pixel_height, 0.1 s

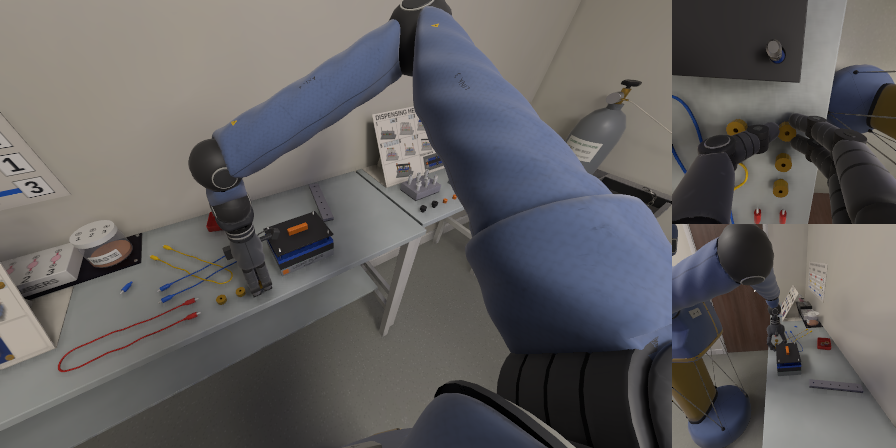R -214 567 403, 0 100 0, 49 0 -87, 12, tips 0 -17 176, 15 16 178, -15 19 178. Base. Camera 591, 0 66 75, 100 0 0

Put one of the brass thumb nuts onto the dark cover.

R257278029500500500488t500512496i500491497m500491497 B500500500
